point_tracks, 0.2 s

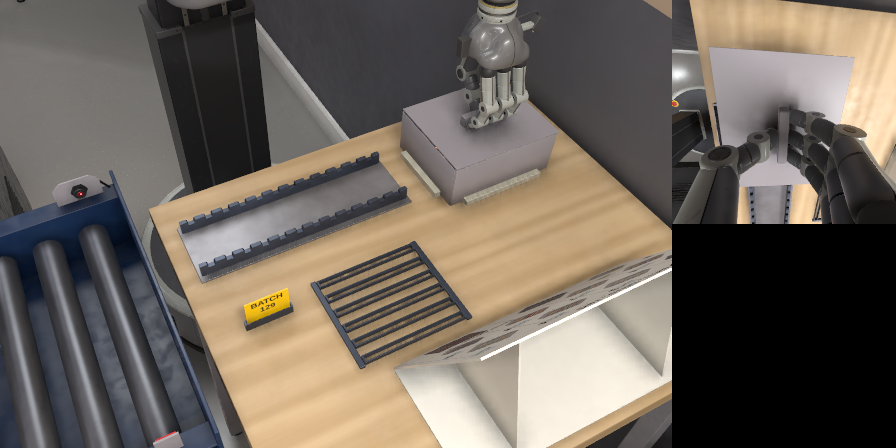R 256 -202 1181, 3 71 70, 45 62 -65, 8, tips 0 -18 175, 30 14 178, 0 14 177, -30 14 178. Base. Camera 1714, -1 -66 -75
0: (490.6, 46.0, 1.098)
1: (477.0, 103.6, 1.191)
2: (486.4, 111.7, 1.172)
3: (0.000, -0.018, 0.175)
4: (0.030, 0.014, 0.178)
5: (0.000, 0.014, 0.177)
6: (-0.030, 0.014, 0.178)
base: (0.000, 0.000, 0.000)

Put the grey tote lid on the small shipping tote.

0: (489.9, 47.2, 1.099)
1: (478.5, 106.1, 1.189)
2: (485.3, 111.8, 1.176)
3: (0.000, 0.004, 0.165)
4: (0.030, 0.001, 0.173)
5: (0.000, 0.003, 0.173)
6: (-0.030, 0.002, 0.173)
